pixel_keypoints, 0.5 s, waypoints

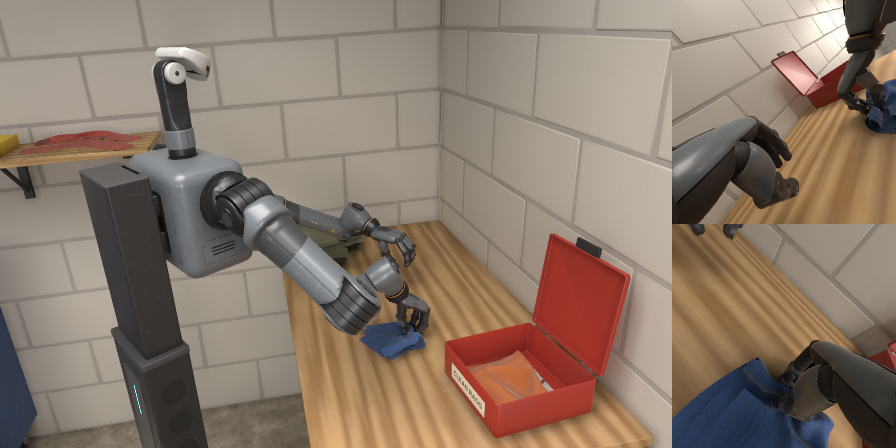R 205 294 1456, -5 94 35, 93 -9 36, 0, tips 16 37 124, 24 52 125, 6 54 126, -13 48 121. L 207 124 1651, 42 90 12, -74 26 62, 25, tips 17 -26 123, 25 -67 124, 6 -67 124, -14 -67 121. Base. Camera 844, -6 -93 -37

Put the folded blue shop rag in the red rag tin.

R575595497568653497574651497t507542477i498476488m500485492r500500500 L549506500557560502571554498t500500500i500499500m500500500r500500500 B500500500
